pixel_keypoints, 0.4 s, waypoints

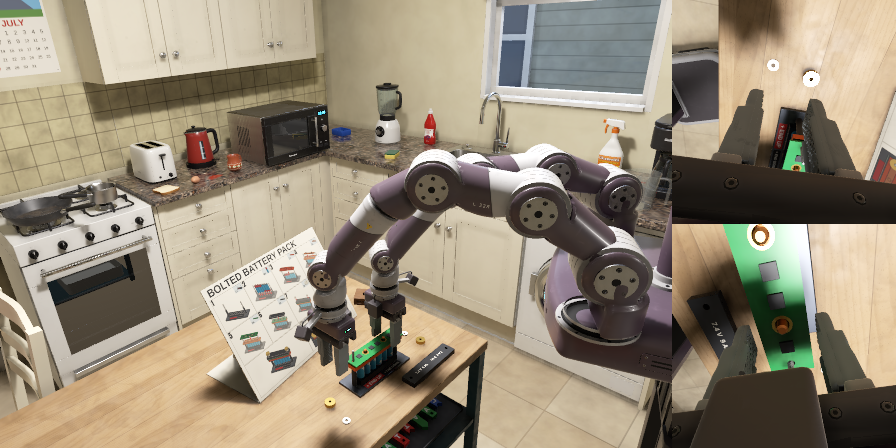R 126 282 1202, 7 92 39, -68 -25 69, 53. L -4 294 1004, 6 92 40, -70 -25 67, 36. Base. Camera 831, -5 -92 -40

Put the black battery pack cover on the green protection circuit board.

R550587490 L494635500 B500500500
